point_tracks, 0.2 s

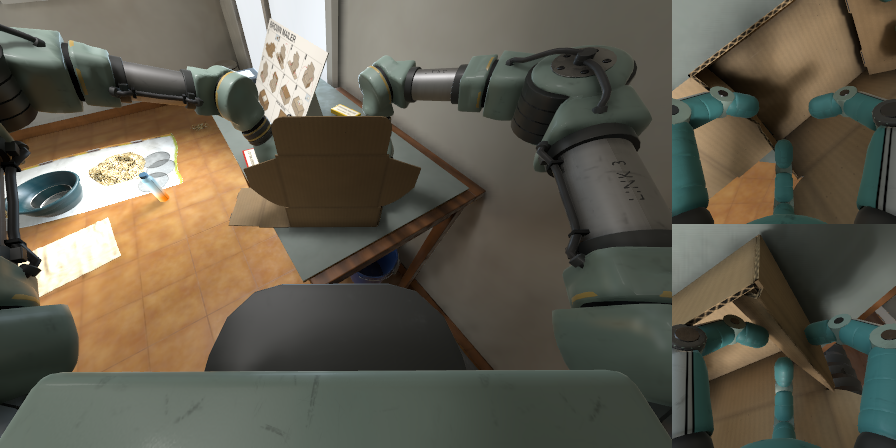R 88 -91 593, -1 77 63, 52 54 -66, 32, tips 0 -23 131, 24 14 132, -18 11 130. L -89 -100 573, 42 54 73, 91 -22 -35, 48, tips 0 32 132, 29 -16 133, -28 -16 133. Base. Head 0 54. Camera 495, 0 -59 -81
0: (373.4, 143.2, 0.517)
1: (362.2, 184.2, 0.610)
2: (374.4, 192.9, 0.576)
3: (0.000, -0.023, 0.131)
4: (0.024, 0.014, 0.132)
5: (-0.018, 0.011, 0.130)
10: (271.0, 146.7, 0.485)
11: (312.0, 179.9, 0.561)
12: (289.1, 187.5, 0.585)
13: (0.000, 0.032, 0.132)
14: (0.029, -0.016, 0.133)
15: (-0.028, -0.016, 0.133)
base: (0.000, 0.000, 0.000)
head: (-0.004, 0.937)

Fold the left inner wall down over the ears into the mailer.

0: (373.8, 143.8, 0.519)
1: (362.0, 184.6, 0.612)
2: (374.5, 193.6, 0.577)
3: (0.000, -0.025, 0.132)
4: (0.021, 0.012, 0.131)
5: (-0.021, 0.012, 0.131)
10: (271.3, 148.9, 0.490)
11: (312.2, 181.4, 0.565)
12: (289.5, 189.1, 0.590)
14: (0.026, -0.018, 0.133)
15: (-0.027, -0.018, 0.133)
head: (-0.006, 0.936)
